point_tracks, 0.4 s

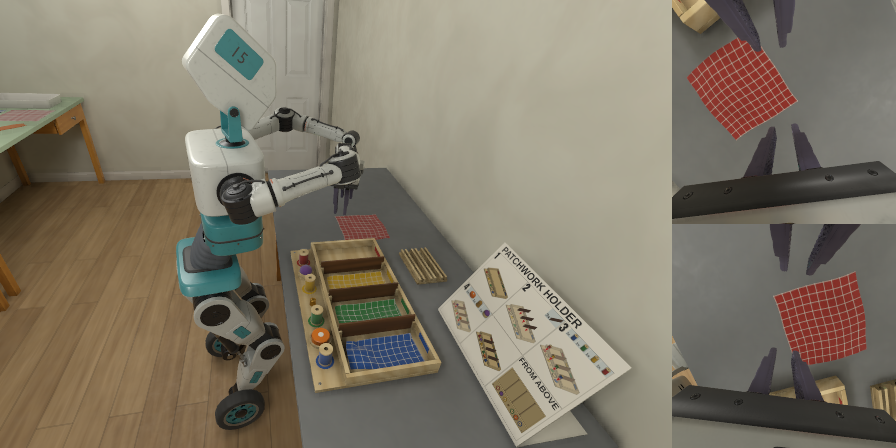R 18 -55 1428, -5 85 53, 98 15 -15, 28. L 49 -132 1554, -5 85 53, -98 -15 15, 29. Base. Camera 803, 7 -84 -53
0: (341.2, 183.7, 1.364)
1: (333.8, 209.0, 1.431)
2: (345.0, 210.7, 1.424)
10: (347.7, 169.3, 1.490)
11: (340.5, 193.2, 1.557)
12: (351.0, 194.7, 1.550)
base: (0.000, 0.000, 0.000)

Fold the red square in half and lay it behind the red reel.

0: (354.6, 189.3, 1.359)
1: (345.6, 214.8, 1.423)
2: (358.5, 215.6, 1.424)
10: (353.5, 173.6, 1.486)
11: (345.3, 197.7, 1.549)
12: (357.0, 198.4, 1.550)
